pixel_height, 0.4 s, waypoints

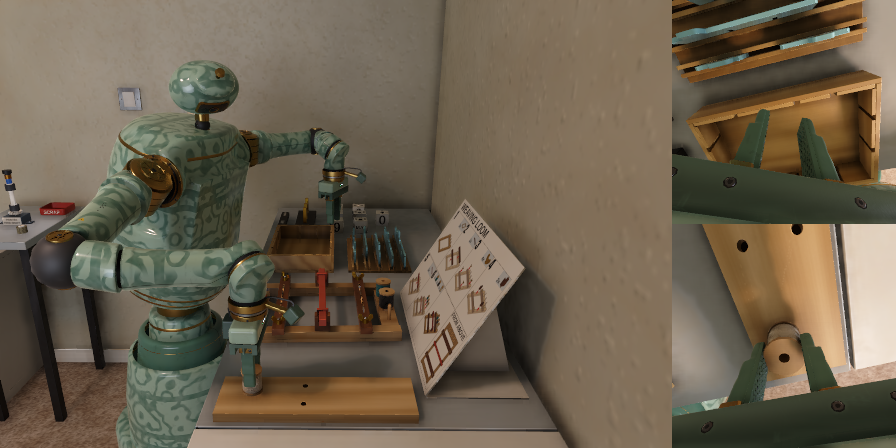R -149 547 767, 0 100 0, -4 0 -100, 33. L -5 475 1452, 0 100 0, -45 0 -89, 30. Base. Camera 602, 0 32 95, 100 -1 0

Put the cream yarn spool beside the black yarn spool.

R251354092500499500490 L333217127 B500500500
